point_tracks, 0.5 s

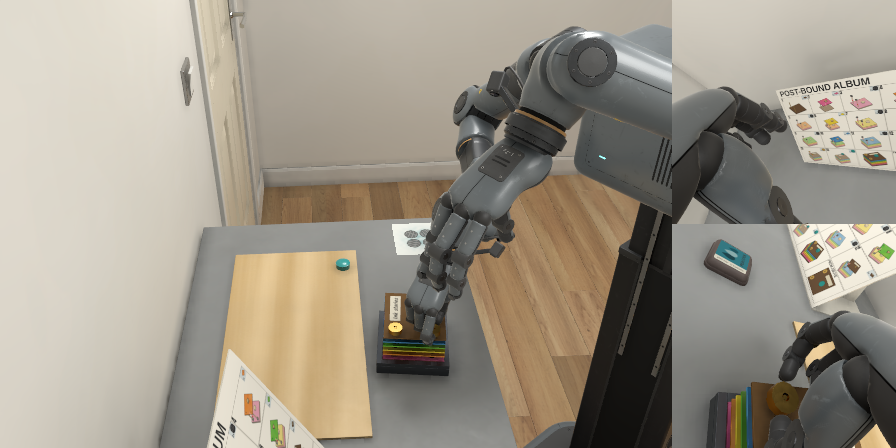R 177 198 1307, 4 82 58, -55 50 -67, 17, tips 16 23 108, 26 68 109, 6 44 67, -13 42 59. L 152 32 800, 3 82 58, 79 -37 49, 96, tips 17 13 122, 29 -106 123, 6 -107 125, -18 -107 121. Base. Camera 1858, -3 -82 -58
0: (433.7, 280.5, 1.238)
1: (435.5, 324.7, 1.319)
2: (426.1, 336.7, 1.294)
3: (0.016, 0.023, 0.108)
4: (0.026, 0.068, 0.109)
5: (0.006, 0.044, 0.067)
6: (-0.013, 0.042, 0.059)
10: (479.8, 158.9, 0.731)
11: (504.6, 232.0, 0.829)
12: (432.9, 272.0, 0.772)
13: (0.017, 0.013, 0.122)
14: (0.029, -0.106, 0.123)
15: (0.006, -0.107, 0.125)
16: (-0.018, -0.107, 0.121)
base: (0.000, 0.000, 0.000)

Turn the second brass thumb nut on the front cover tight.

0: (433.7, 282.6, 1.234)
1: (426.7, 325.9, 1.318)
2: (435.2, 339.1, 1.290)
3: (0.017, 0.023, 0.108)
5: (0.006, 0.044, 0.074)
6: (-0.013, 0.040, 0.066)
10: (479.6, 159.4, 0.731)
11: (504.5, 232.4, 0.828)
12: (432.8, 272.5, 0.772)
